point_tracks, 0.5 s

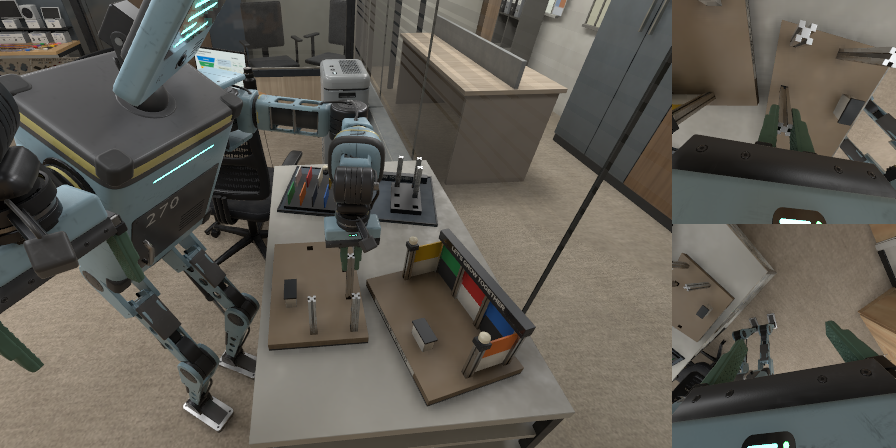R -265 91 367, 0 77 64, -41 58 -70, 110. L 32 89 775, 0 77 63, -100 5 -7, 16. Base. Camera 699, 1 -77 -63
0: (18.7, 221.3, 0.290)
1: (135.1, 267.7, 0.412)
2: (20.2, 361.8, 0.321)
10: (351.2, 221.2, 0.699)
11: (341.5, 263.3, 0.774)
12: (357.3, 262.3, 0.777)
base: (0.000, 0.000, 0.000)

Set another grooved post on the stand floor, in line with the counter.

0: (18.9, 221.2, 0.290)
1: (135.2, 267.6, 0.412)
2: (20.3, 361.8, 0.321)
10: (351.2, 225.7, 0.706)
11: (345.0, 266.8, 0.781)
12: (353.8, 266.3, 0.783)
